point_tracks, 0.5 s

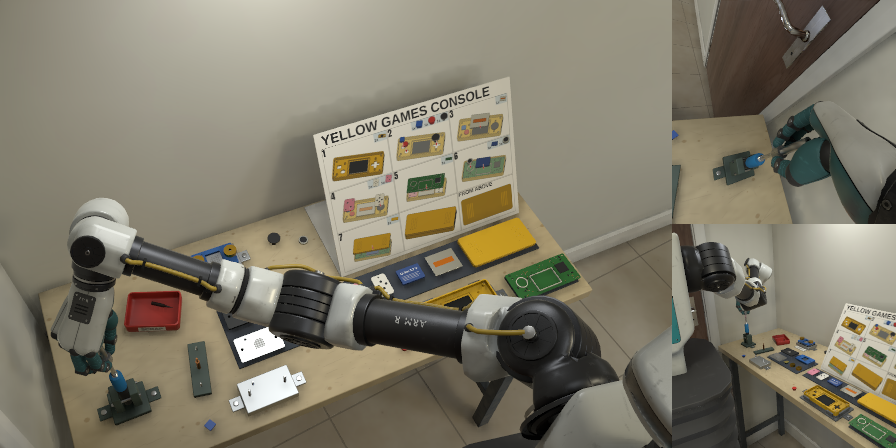R -356 204 1085, -4 60 80, -30 76 -58, 9, tips 15 33 124, 23 57 125, 6 57 125, -10 43 56, -22 42 51. Base. Camera 1993, 4 -59 -80
0: (84.9, 317.4, 0.989)
1: (108.5, 347.3, 1.094)
2: (99.4, 363.6, 1.077)
3: (0.015, 0.033, 0.124)
4: (0.023, 0.057, 0.125)
5: (0.006, 0.057, 0.125)
6: (-0.010, 0.043, 0.056)
7: (-0.022, 0.042, 0.051)
base: (0.000, 0.000, 0.000)

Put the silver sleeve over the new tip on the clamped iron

0: (87.3, 317.3, 0.989)
1: (109.3, 349.7, 1.091)
2: (103.0, 361.0, 1.080)
3: (0.015, 0.043, 0.121)
4: (0.023, 0.053, 0.123)
5: (0.006, 0.052, 0.122)
